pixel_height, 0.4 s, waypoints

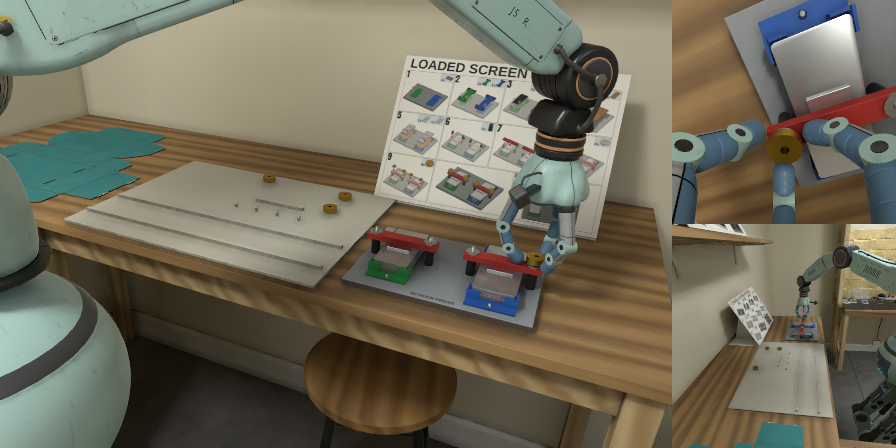R 292 359 675, 1 100 0, -26 0 97, 33, tips 0 -24 147, 21 13 147, -21 12 147. Base. Camera 424, 1 42 91, 100 -3 0

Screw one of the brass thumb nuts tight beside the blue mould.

R536255066499401499490t500505500i495497500m504498500 B500500500
